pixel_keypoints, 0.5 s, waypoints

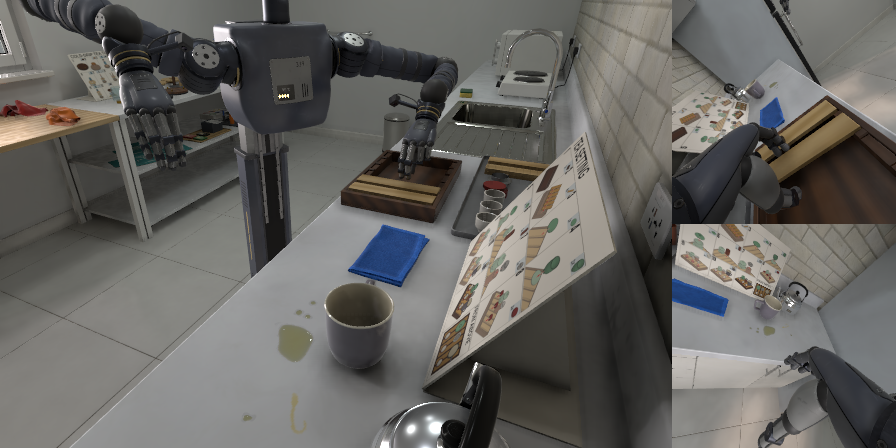R -300 -129 733, 0 88 48, 58 39 -71, 96, tips 15 -12 123, 21 106 124, 4 106 125, -13 107 122, -28 104 102. L 190 -136 1069, -7 94 34, 42 -29 86, 54, tips 15 -12 124, 24 -81 125, 6 -81 125, -10 -40 65, -21 -39 59. Base. Camera 1364, 0 -88 -48

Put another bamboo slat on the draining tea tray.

R320286501325378501343404501 L633339558628400563623409563t500500500i500500500m500500500r500500500l500500501 B500500500
